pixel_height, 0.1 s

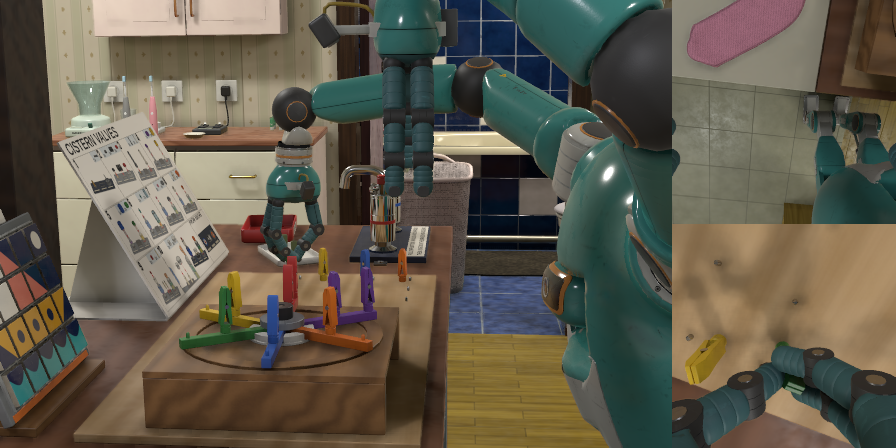R -78 405 1707, -4 100 -1, -92 -4 -39, 0, tips 0 -8 144, 12 1 144, -12 11 146. L 60 142 925, 0 100 0, 5 0 100, 126, tips 0 75 145, 12 -74 147, -12 -74 147. Base. Camera 466, 0 20 98, 100 2 0

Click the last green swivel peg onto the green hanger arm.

R292253059500500500501t500508496i500498499m500490496 L407163324 B500500500
